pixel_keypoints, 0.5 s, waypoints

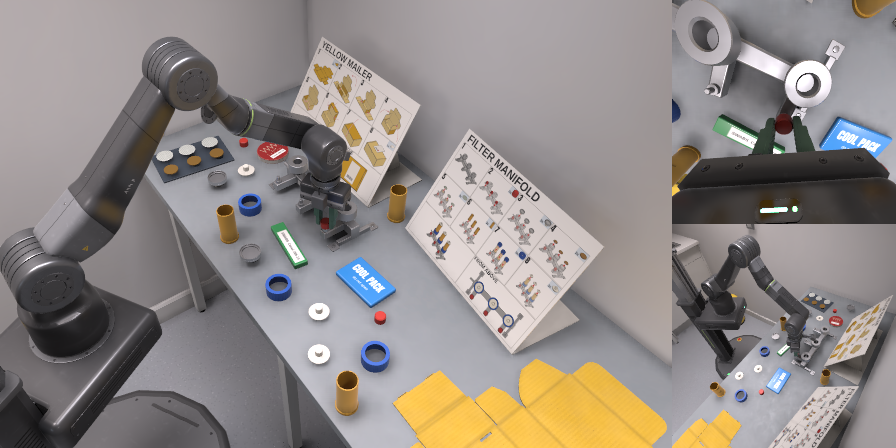R -25 -8 1437, 0 70 71, 91 30 -29, 25. Base. Camera 1087, 0 -70 -71

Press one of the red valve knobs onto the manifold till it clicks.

R488448510485501507492504512
